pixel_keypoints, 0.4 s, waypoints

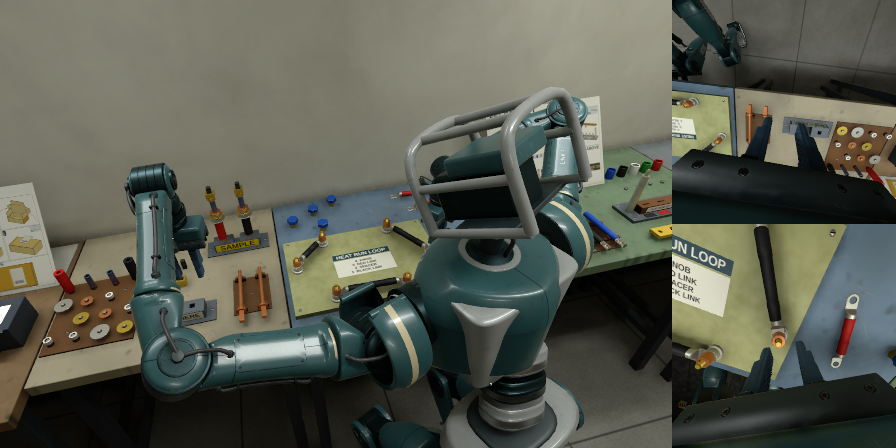R 278 34 1114, 4 78 62, 68 -48 56, 33. L -293 95 804, 7 78 62, -99 12 -4, 33. Base. Camera 822, -6 -78 -62

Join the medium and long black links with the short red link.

R635455542622511544635502535 L334499500340572500366567500 B500500500
